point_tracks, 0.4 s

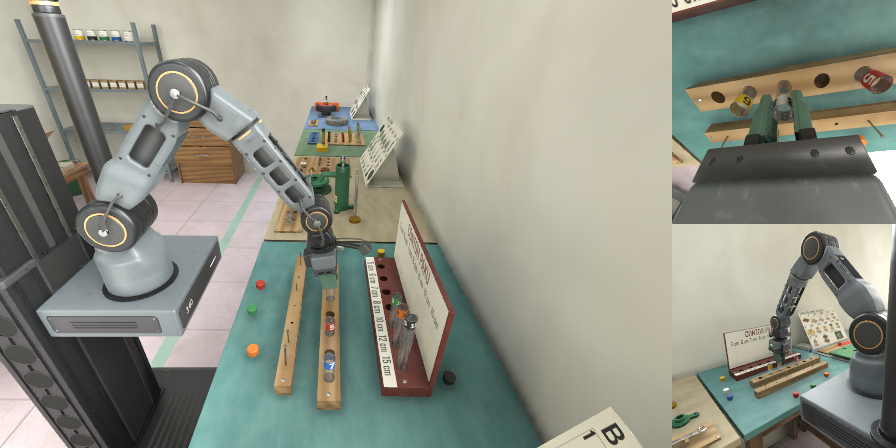R -16 140 791, 15 86 49, 1 49 -87, 21. Base. Camera 1388, 2 -87 -50
0: (320.3, 238.8, 0.733)
1: (328.8, 273.6, 0.809)
2: (328.6, 284.3, 0.773)
base: (0.000, 0.000, 0.000)

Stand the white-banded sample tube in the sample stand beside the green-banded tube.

0: (321.5, 229.2, 0.719)
1: (330.0, 266.1, 0.793)
2: (329.8, 275.3, 0.762)
